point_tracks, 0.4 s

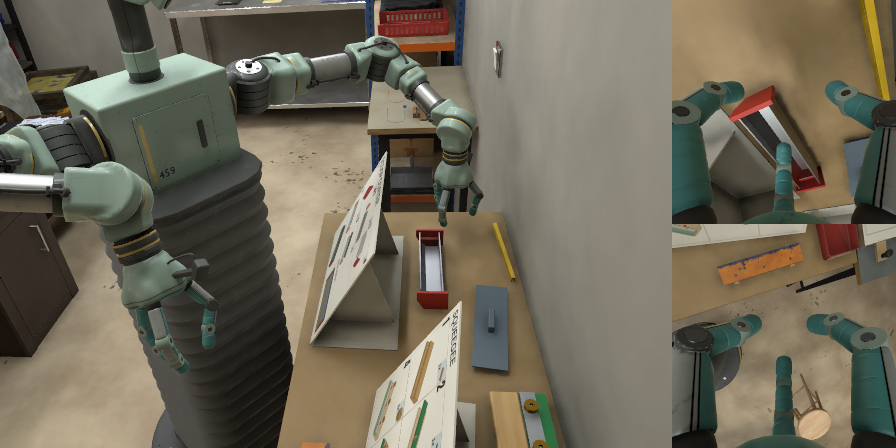R -213 181 783, 33 92 23, -78 40 -48, 49, tips 0 -33 147, 28 17 147, -28 16 146. L 301 -33 1434, 7 82 56, 100 -3 -9, 85, tips 0 51 147, 43 -25 147, -44 -25 147. Base. Camera 909, -7 -82 -56
0: (150.5, 274.9, 0.756)
1: (206.7, 338.4, 0.800)
2: (162.2, 363.5, 0.767)
3: (0.000, -0.033, 0.147)
4: (0.028, 0.017, 0.147)
5: (-0.028, 0.016, 0.146)
10: (453.2, 169.8, 1.366)
11: (471.7, 209.7, 1.429)
12: (430.6, 211.1, 1.438)
13: (0.000, 0.051, 0.147)
14: (0.043, -0.025, 0.147)
15: (-0.044, -0.025, 0.147)
base: (0.000, 0.000, 0.000)

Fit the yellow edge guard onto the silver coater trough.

0: (151.0, 275.2, 0.756)
1: (207.1, 338.7, 0.800)
2: (162.7, 363.8, 0.766)
5: (-0.027, 0.017, 0.147)
10: (473.7, 189.9, 1.369)
11: (500.8, 228.5, 1.430)
12: (440.5, 230.5, 1.442)
13: (0.000, 0.076, 0.147)
14: (0.064, -0.037, 0.147)
15: (-0.065, -0.037, 0.147)
